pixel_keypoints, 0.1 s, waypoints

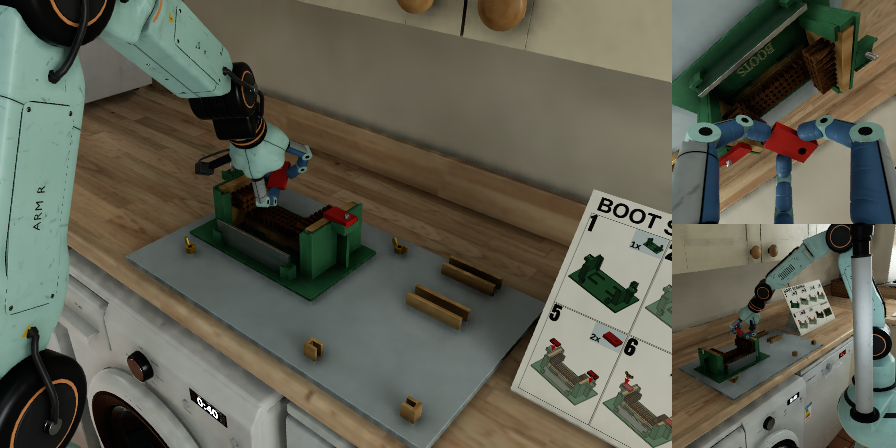R -97 -72 1038, 22 42 88, 17 -91 39, 33, tips 0 -24 132, 21 12 132, -21 12 132. Base. Camera 658, 2 -85 -53

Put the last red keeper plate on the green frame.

R398327606416413582406396582t500500499i495500498m505498498 B500500500
